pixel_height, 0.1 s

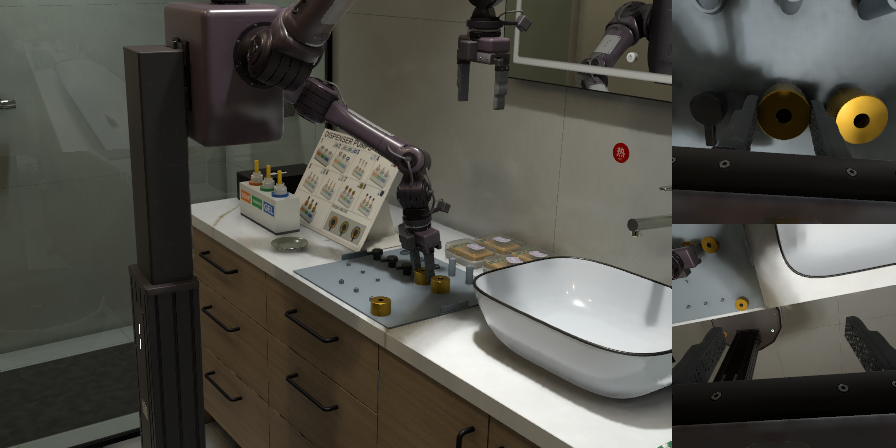R 284 248 1656, 0 100 0, 44 0 -90, 110. L 217 714 1939, 15 98 9, 51 0 -86, 45. Base. Camera 746, 0 29 96, 100 0 0

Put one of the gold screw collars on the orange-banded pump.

R479098498500500500500 L423267043500499500494 B500500500
